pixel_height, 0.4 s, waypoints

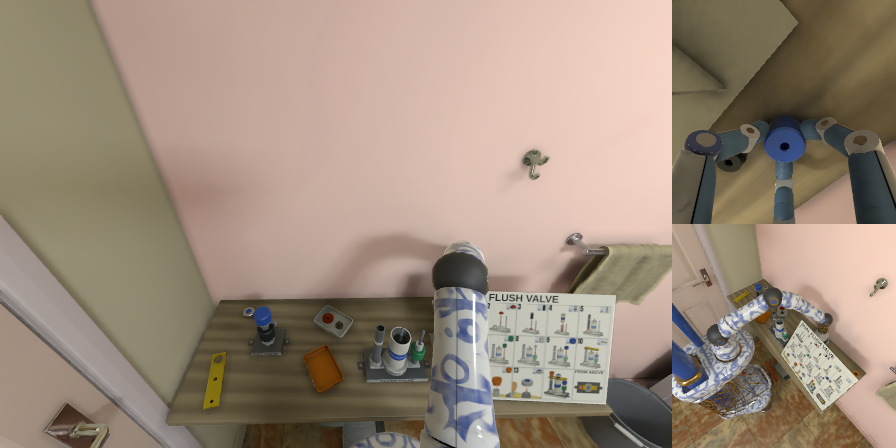R 395 753 554, 0 100 0, -20 0 98, 32, tips 0 -24 146, 22 13 146, -20 12 146. Base. Camera 775, 0 55 83, 100 0 0

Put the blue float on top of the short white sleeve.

R447314024500500500485t500509497i489494496m511493496 B500500500
